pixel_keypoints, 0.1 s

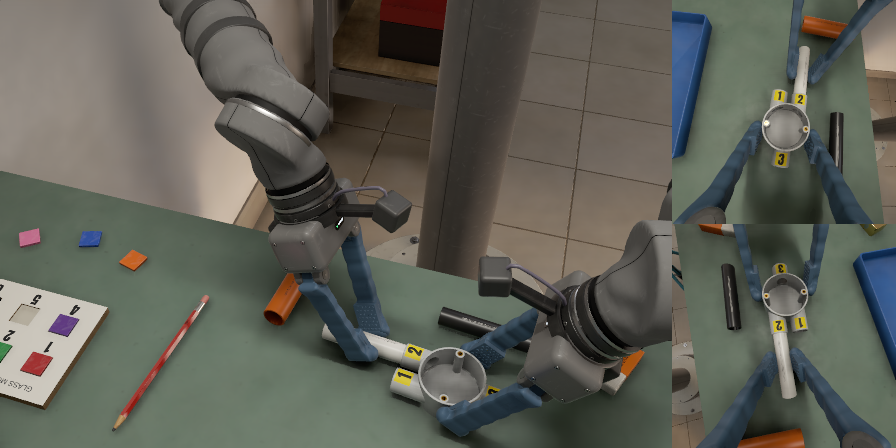R 30 115 739, 34 82 45, -39 56 -73, 18. L 128 155 695, -45 46 76, 39 -66 64, 62. Camera 634, 0 -69 -72

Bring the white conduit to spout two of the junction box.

R491542482539660486533682506 L709674506635694500614783510
